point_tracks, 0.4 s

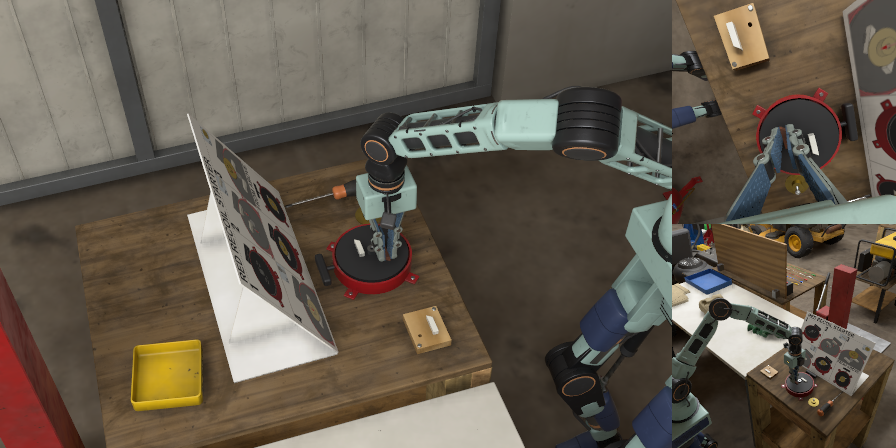R 94 46 1796, 4 67 74, -96 23 -15, 9. Base. Camera 1434, -4 -67 -75
0: (385.3, 203.8, 1.707)
1: (392.8, 245.8, 1.798)
2: (377.9, 249.4, 1.794)
base: (0.000, 0.000, 0.000)

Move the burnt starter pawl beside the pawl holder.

0: (385.4, 201.1, 1.702)
1: (390.5, 243.9, 1.792)
2: (380.3, 246.3, 1.789)
